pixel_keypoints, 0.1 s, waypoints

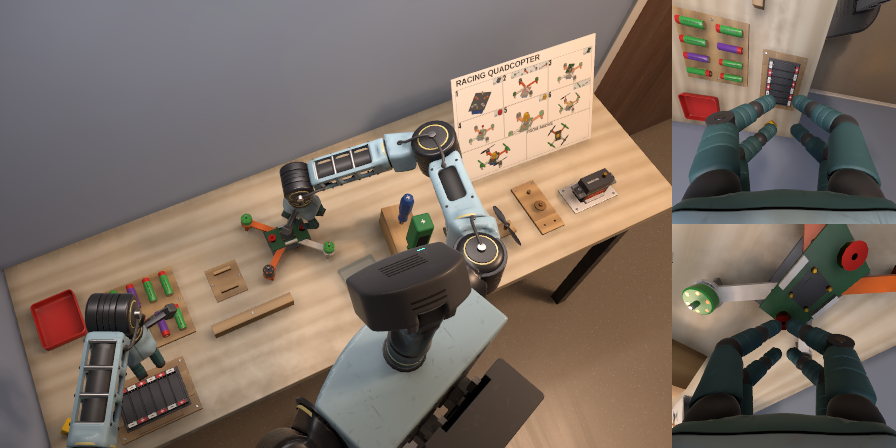R -77 -16 1610, 3 34 94, -92 -36 16, 4, tips 18 -10 130, 19 10 131, -19 11 131, -19 -10 131. L -360 248 1227, -3 48 88, 59 72 -37, 16, tips 19 16 131, 19 -16 131, -19 -16 131, -19 16 131. Base. Camera 1477, 3 -48 -88

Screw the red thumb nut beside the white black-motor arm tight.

R464464504474499501466487505t501499500i500500500m500500500r500500500 L293663501314708500303681501t500500500i500500500m500500500r500500500 B500500500
